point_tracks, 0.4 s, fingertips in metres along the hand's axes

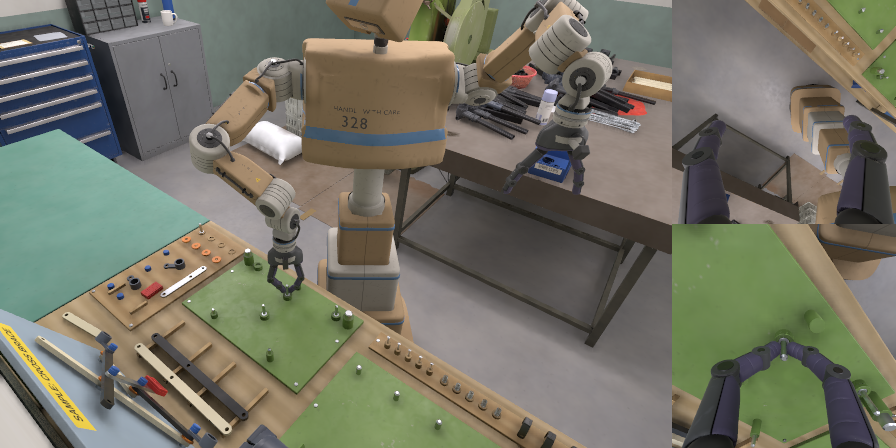R -136 179 1170, -2 82 57, 99 -5 11, 4, tips 0 -11 145, 0 10 146. L 432 -75 878, -3 79 61, -100 -1 -3, 126, tips 0 75 146, 0 -74 147. Base. Camera 900, 3 -79 -61
0: (284.2, 253.5, 1.102)
1: (282.0, 287.5, 1.169)
2: (290.5, 286.9, 1.171)
3 thumb: (0.000, -0.011, 0.145)
4 index: (0.000, 0.010, 0.146)
10: (562.4, 134.3, 0.804)
11: (507.2, 186.6, 0.875)
12: (575.9, 187.5, 0.880)
13 thumb: (0.000, 0.075, 0.146)
14 index: (0.000, -0.074, 0.147)
base: (0.000, 0.000, 0.000)

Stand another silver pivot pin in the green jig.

0: (284.4, 255.1, 1.096)
1: (282.8, 287.8, 1.167)
2: (290.1, 287.3, 1.170)
3 thumb: (0.000, -0.006, 0.143)
4 index: (0.000, 0.003, 0.144)
10: (562.4, 134.2, 0.804)
11: (507.2, 186.6, 0.875)
12: (575.9, 187.5, 0.880)
